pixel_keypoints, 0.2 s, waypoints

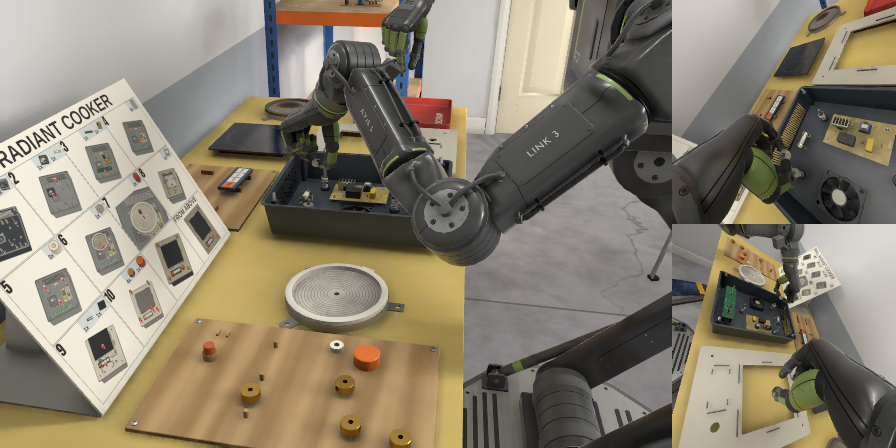R 149 -333 1276, -1 88 47, -68 34 -65, 6, tips 15 32 125, 16 61 125, 6 43 74, -10 41 66, -22 39 59. L -35 -96 1041, 1 88 47, 68 34 -65, 5, tips 18 -32 107, 18 -60 108, 6 -45 63, -10 -43 56, -22 -41 51. Base. Camera 506, 0 -88 -47

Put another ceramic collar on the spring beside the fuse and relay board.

R573172500574260501565263498t500500500i500500500m500500500r500500500l500500500 L481290541487392541478388536t500497499i501505498m500500501r500501500l500500500 B500500500
